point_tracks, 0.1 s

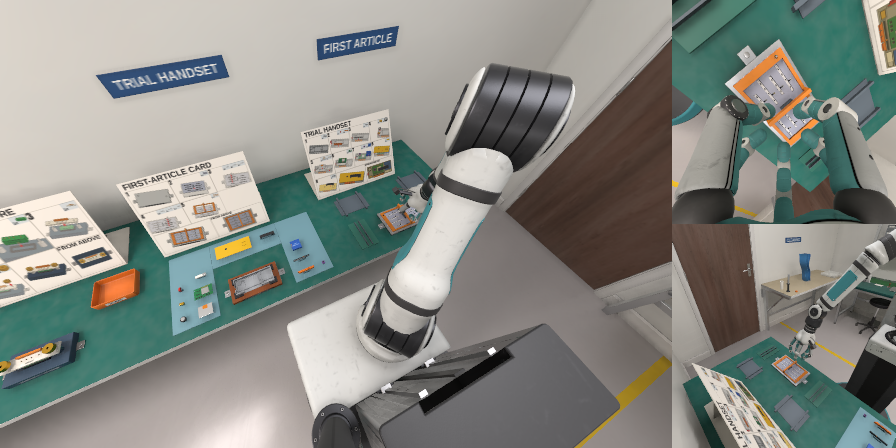R 290 -63 900, -8 25 96, 90 -39 18, 44, tips 0 -30 146, 29 -9 147, 18 24 146, -18 24 147, -29 -10 147. Base. Camera 816, 0 -58 -82
0: (423.1, 195.5, 0.784)
1: (402.3, 210.0, 0.894)
2: (416.2, 203.8, 0.905)
3: (0.000, -0.030, 0.146)
4: (0.029, -0.009, 0.147)
5: (0.018, 0.024, 0.146)
6: (-0.018, 0.024, 0.147)
7: (-0.029, -0.010, 0.147)
base: (0.000, 0.000, 0.000)

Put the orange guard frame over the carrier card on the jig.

0: (426.4, 199.2, 0.766)
1: (403.6, 210.5, 0.879)
2: (417.9, 204.2, 0.889)
4: (0.030, -0.009, 0.147)
5: (0.018, 0.025, 0.146)
6: (-0.018, 0.025, 0.147)
7: (-0.029, -0.009, 0.147)
